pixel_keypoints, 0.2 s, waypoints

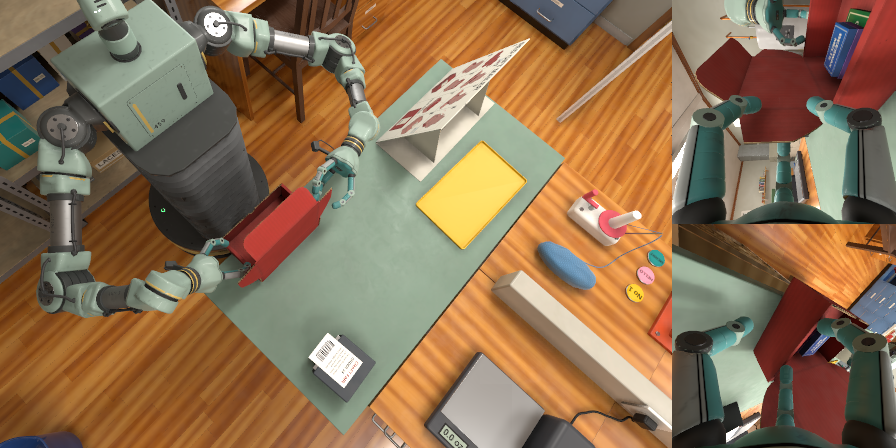R -280 101 981, 32 -16 93, 61 -72 -33, 80, tips 0 -47 146, 40 28 147, -40 27 147. L -35 -72 982, -48 84 -24, -50 -4 87, 60, tips 0 38 147, 33 -19 147, -33 -19 146. Base. Camera 1919, 10 -29 -95

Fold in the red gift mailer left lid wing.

R367574514387573510403540518t500500500i499483500m499485500 L508404501478458504494456497t500500500i500499500m500500500 B500500500
